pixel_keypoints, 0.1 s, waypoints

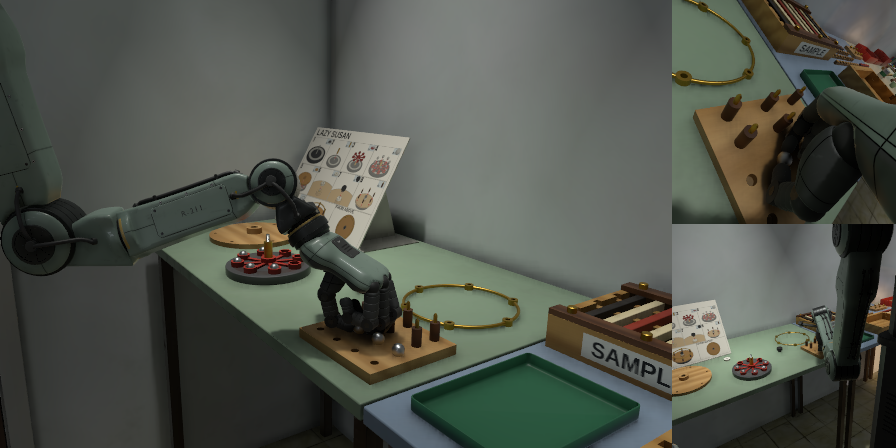R 37 169 869, 3 98 22, 92 6 -38, 6, tips 22 36 129, 24 71 131, 7 52 90, -13 48 80. Base. Camera 380, 1 -97 -23

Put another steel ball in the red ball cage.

R522544498517657497529659500t501504498i501495498m500500494r500500494 B500500500
